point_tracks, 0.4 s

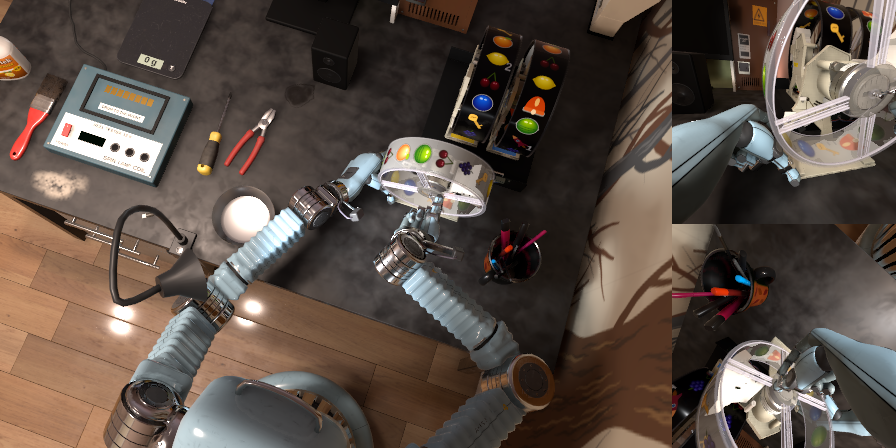R 207 -38 1297, 35 -89 31, 11 37 92, 0, tips 17 74 126, 17 105 127, 7 69 81, -9 63 72, -20 61 62. L 134 -94 1438, 64 44 63, -37 90 -25, 35, tips 17 -48 128, 17 -130 127, 7 -69 67, -10 -64 58, -22 -63 51. Camera 1381, 0 -26 -96
0: (418.7, 257.3, 1.260)
1: (437.1, 202.1, 1.288)
2: (436.8, 206.0, 1.306)
3: (0.017, 0.074, 0.126)
4: (0.017, 0.105, 0.127)
5: (0.007, 0.069, 0.081)
6: (-0.009, 0.063, 0.072)
7: (-0.020, 0.061, 0.062)
10: (362.1, 154.1, 1.362)
11: (390.5, 191.8, 1.431)
12: (398.9, 170.5, 1.444)
13: (0.017, -0.048, 0.128)
14: (0.017, -0.130, 0.127)
15: (0.007, -0.069, 0.067)
16: (-0.010, -0.064, 0.058)
17: (-0.022, -0.063, 0.051)

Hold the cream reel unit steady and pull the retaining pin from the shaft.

0: (418.9, 256.0, 1.260)
1: (437.4, 200.8, 1.288)
2: (437.0, 204.7, 1.306)
3: (0.017, 0.073, 0.126)
5: (0.006, 0.069, 0.081)
6: (-0.009, 0.064, 0.072)
10: (361.3, 154.6, 1.365)
11: (390.6, 188.9, 1.437)
12: (396.7, 173.5, 1.446)
13: (0.012, -0.059, 0.128)
14: (0.019, -0.116, 0.127)
15: (0.007, -0.069, 0.066)
17: (-0.021, -0.062, 0.051)
